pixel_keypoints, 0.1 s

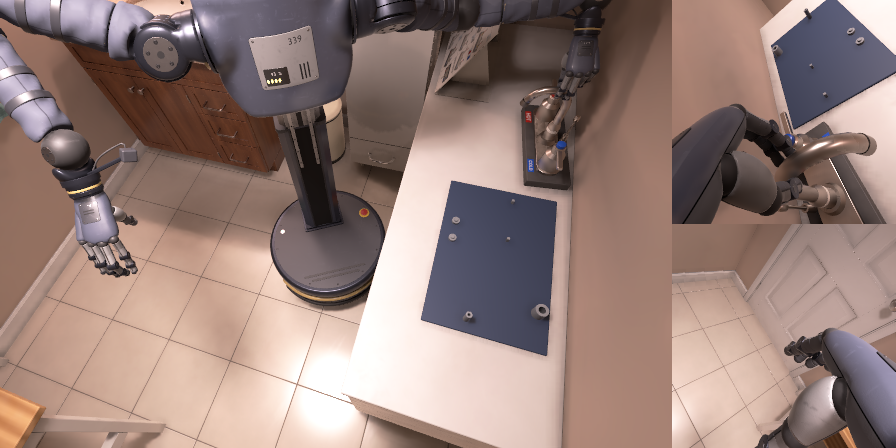R -435 45 807, 8 48 87, 21 85 -49, 96, tips 15 -12 123, 21 106 124, 4 106 125, -13 107 122, -28 104 102. L 614 -364 1034, 11 49 86, 18 -86 47, 18, tips 15 -31 125, 24 -63 126, 6 -64 125, -10 -43 56, -22 -42 51. Base. Camera 1011, -8 -48 -87

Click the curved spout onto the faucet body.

R260488500t500500500 L742242500722292502723309499t500502500i500496500m500496500r500501501l501501501 B500500500
